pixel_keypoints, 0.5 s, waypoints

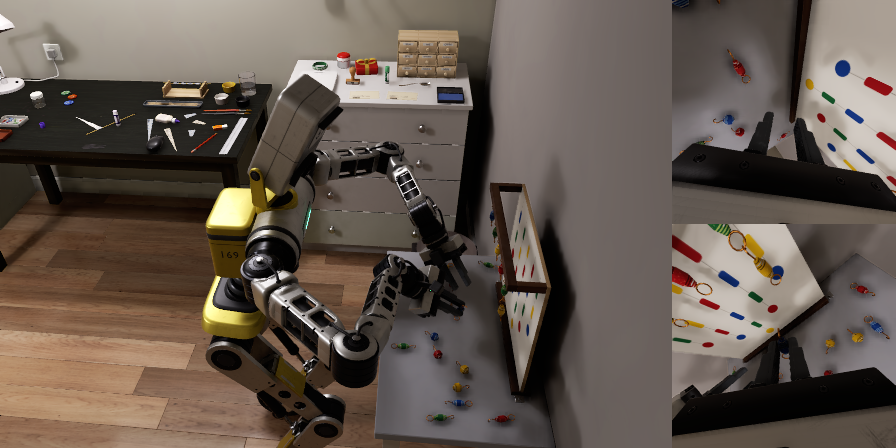R 290 200 1395, 81 45 37, -29 86 -41, 14. L 328 156 1544, 49 87 6, 70 -35 -62, 30. Base. Camera 1205, -3 -80 -61

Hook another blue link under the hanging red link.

R594571507636594496636607493 L606534519628592524611599515 B500500500
